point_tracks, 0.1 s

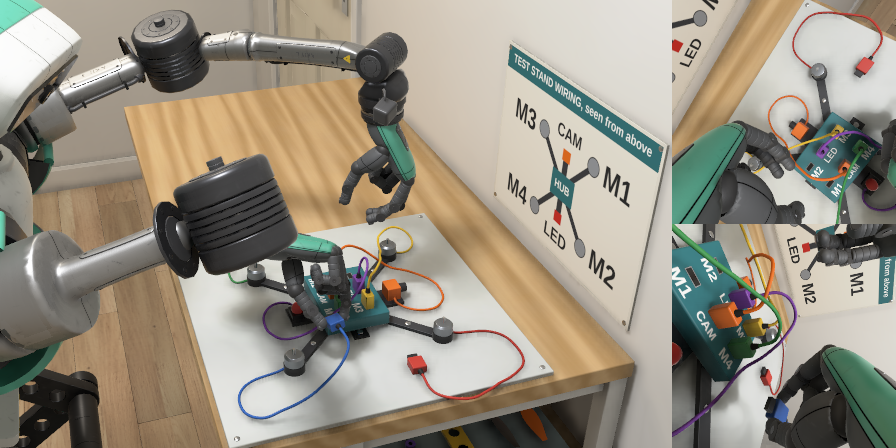R -5 123 1160, 34 94 -4, 92 -32 23, 7, tips 16 31 124, 15 62 125, 6 44 64, -10 41 57, -22 41 52. L 36 -28 1249, -57 70 44, -82 -48 -30, 31, tips 15 -24 125, 24 -70 126, 6 -70 125, -10 -41 65, -21 -39 59. Base. Camera 779, 0 -86 -52
0: (301.1, 230.3, 1.165)
1: (321.6, 317.6, 1.157)
2: (340.2, 310.7, 1.163)
3: (0.016, 0.031, 0.124)
4: (0.015, 0.062, 0.125)
5: (0.006, 0.044, 0.064)
6: (-0.010, 0.041, 0.057)
7: (-0.022, 0.041, 0.052)
10: (409.9, 143.0, 1.197)
11: (345.1, 195.2, 1.242)
12: (373.9, 212.5, 1.257)
13: (0.015, -0.024, 0.125)
14: (0.024, -0.070, 0.126)
15: (0.006, -0.070, 0.125)
16: (-0.010, -0.041, 0.065)
17: (-0.021, -0.039, 0.059)
base: (0.000, 0.000, 0.000)

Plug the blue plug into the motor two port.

0: (291.3, 220.1, 1.168)
1: (325.5, 302.2, 1.154)
2: (338.2, 295.7, 1.161)
3: (0.016, 0.040, 0.122)
4: (0.017, 0.054, 0.123)
5: (0.006, 0.045, 0.063)
7: (-0.022, 0.042, 0.050)
10: (409.9, 142.5, 1.197)
11: (345.1, 194.7, 1.241)
12: (374.1, 212.1, 1.257)
